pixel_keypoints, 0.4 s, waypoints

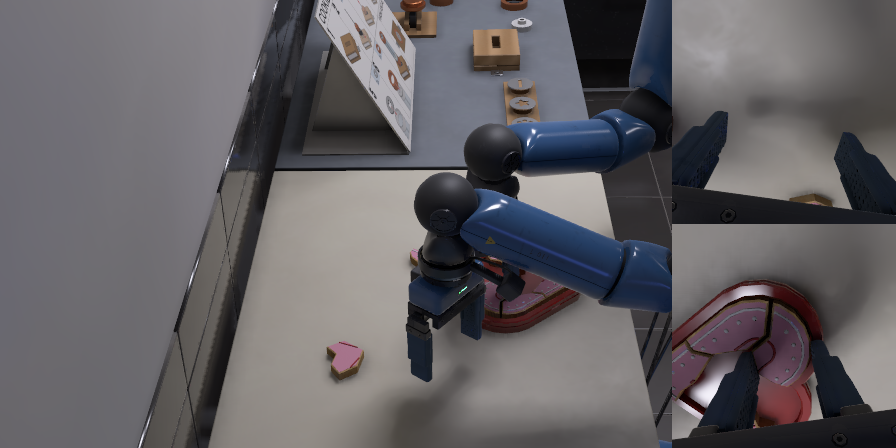R 219 90 1593, 6 83 56, -98 16 -12, 47. L 143 161 1448, 6 83 56, -67 45 -59, 94. Base. Camera 1014, -6 -83 -56

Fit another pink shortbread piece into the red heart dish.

R653489500679586501624601500 B500500500
